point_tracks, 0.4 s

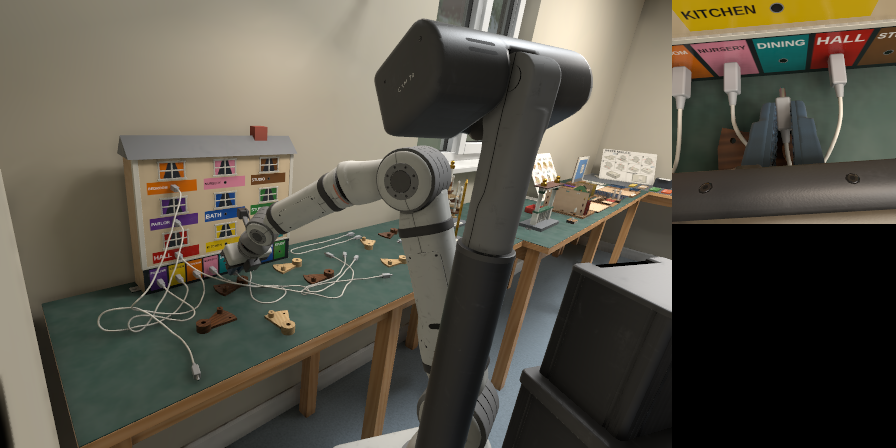R -270 120 968, -51 52 69, 73 -16 66, 11. Base. Camera 1246, 9 -94 -32
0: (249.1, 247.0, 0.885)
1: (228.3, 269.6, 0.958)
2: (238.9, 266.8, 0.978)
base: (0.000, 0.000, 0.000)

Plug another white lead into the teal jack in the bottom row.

0: (246.9, 245.1, 0.894)
1: (228.4, 267.2, 0.970)
2: (235.3, 265.4, 0.983)
